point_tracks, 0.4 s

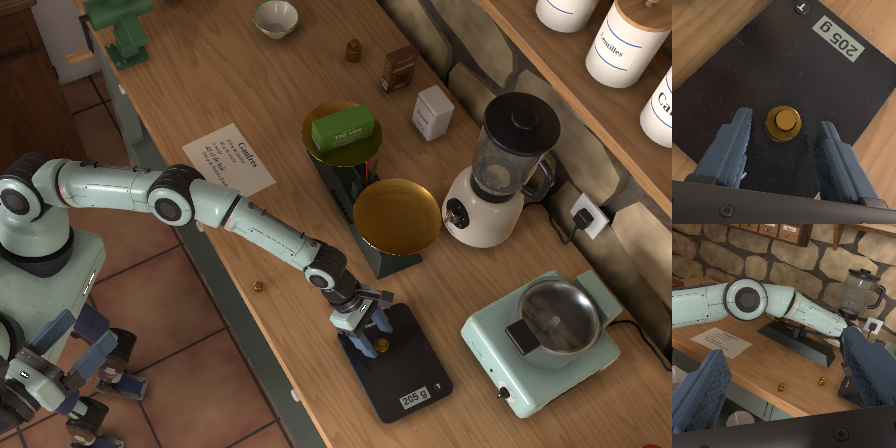R -387 166 1151, 56 -66 50, 80 26 -54, 94. L 82 232 1497, 45 68 57, -52 72 -45, 53. Camera 1470, 7 -49 -87
0: (25.9, 390.1, 1.091)
1: (63.2, 317.8, 1.182)
2: (108.4, 342.8, 1.120)
10: (349.5, 300.9, 1.429)
11: (366.8, 352.6, 1.481)
12: (384.8, 323.9, 1.514)

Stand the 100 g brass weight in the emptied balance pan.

0: (25.7, 390.0, 1.091)
1: (63.0, 317.7, 1.182)
2: (108.2, 342.7, 1.120)
10: (312.1, 256.2, 1.426)
11: (327.0, 313.9, 1.473)
12: (352.1, 278.5, 1.515)
